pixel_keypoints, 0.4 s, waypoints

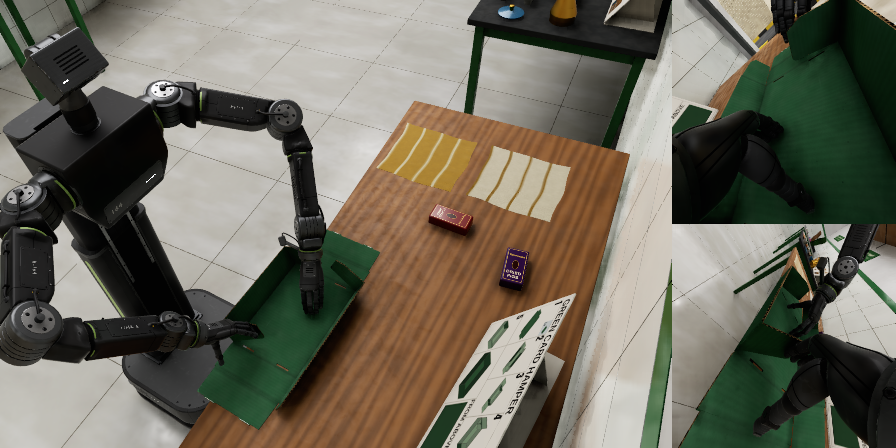R -249 307 1372, 40 75 53, 66 -64 39, 81, tips 13 -10 103, 17 88 105, 3 90 105, -10 90 102, -24 88 86. L -74 196 1512, 7 65 75, 3 -76 65, 81, tips 12 11 103, 18 -89 104, 4 -90 105, -10 -90 102, -23 -86 87. Base. Camera 2075, -7 -66 -75

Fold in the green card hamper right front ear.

R384613524395682521421637525t500500500i501502499m501500500r500500500l499501500 L468569502474583502471630504i500500500m499497501r500500500l499498498
